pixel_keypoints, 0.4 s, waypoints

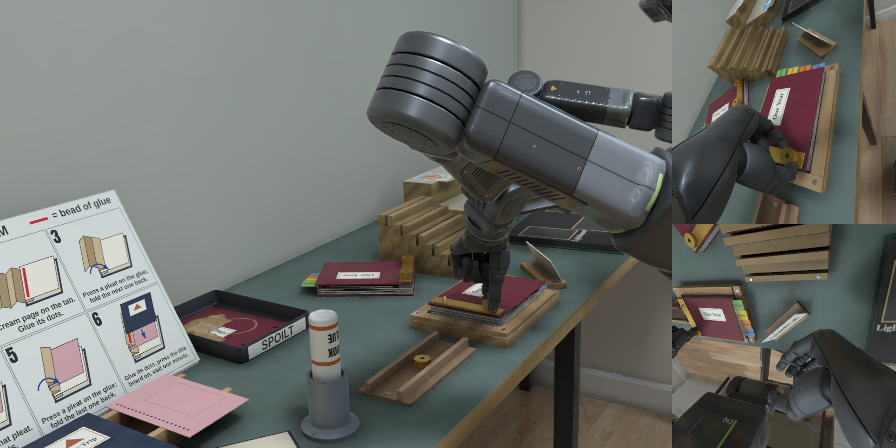R 383 -91 1434, 16 37 -92, -8 93 36, 26, tips 16 26 125, 21 67 126, 4 67 125, -12 68 121, -27 69 110. L 231 115 1185, 6 96 26, 4 26 -97, 8, tips 16 -32 124, 16 -65 125, 7 -45 63, -10 -41 57, -22 -41 51. Base. Camera 495, -6 -96 -26

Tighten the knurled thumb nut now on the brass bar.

R684396500i500500500m500500500r500500500l500500500 L652496500651615505653607497t502475490i504527489m500500500r500499499l500500500
